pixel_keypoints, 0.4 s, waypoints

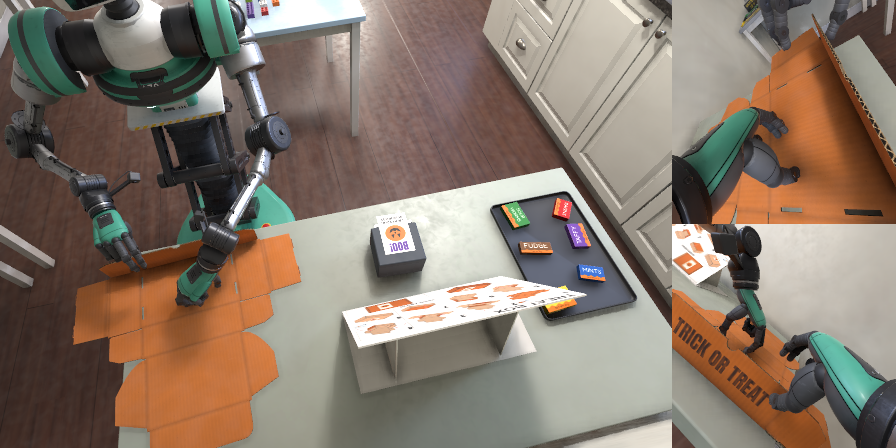R -492 88 947, 33 82 46, 43 30 -85, 61, tips 11 9 124, 24 85 125, 6 85 125, -10 40 66, -21 39 59. L -338 172 973, 4 52 85, 84 -48 25, 56, tips 14 -12 124, 23 -83 125, 6 -83 125, -10 -40 65, -21 -39 58. Base. Camera 927, -4 -52 -86

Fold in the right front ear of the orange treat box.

R259496517287536531294557540t503499500i500500500m500500500r500500500l500500500 L352572510385587510355612509t500501501i500499500m500500500r500500500l500500500 B500500500
